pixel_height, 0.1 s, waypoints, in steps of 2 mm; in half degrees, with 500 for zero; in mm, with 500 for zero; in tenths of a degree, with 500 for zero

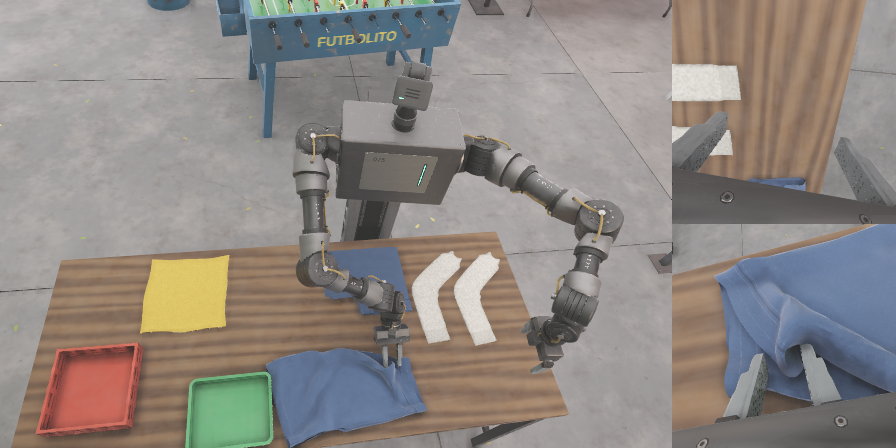R 293 1407 434, 10 67 -74, -99 0 -13, 34. L 658 1188 411, 0 100 0, -1 0 -100, 108. Base. Camera 2239, 6 82 57, 100 -8 0

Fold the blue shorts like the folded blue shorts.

R391361416501499500490 L529349525499500499500 B500500500
